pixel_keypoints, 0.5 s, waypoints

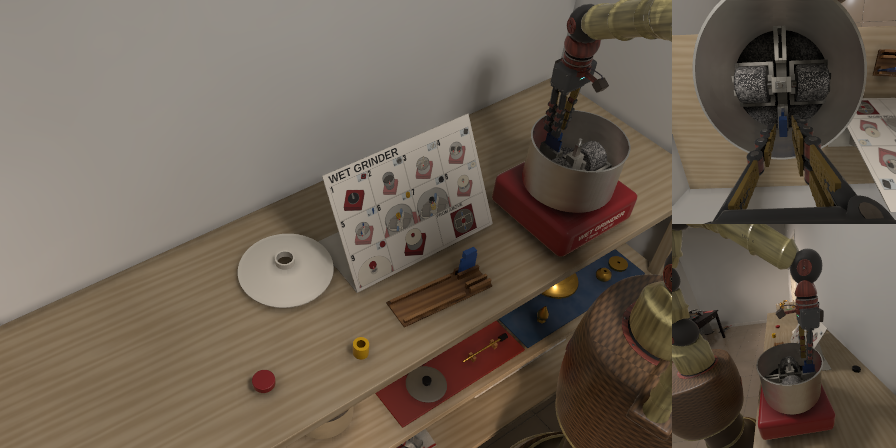R 545 -245 1760, 0 68 73, -83 40 -38, 26. Base. Camera 1360, -1 -69 -73

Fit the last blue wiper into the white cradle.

R726288446716334458704352453 B500500500
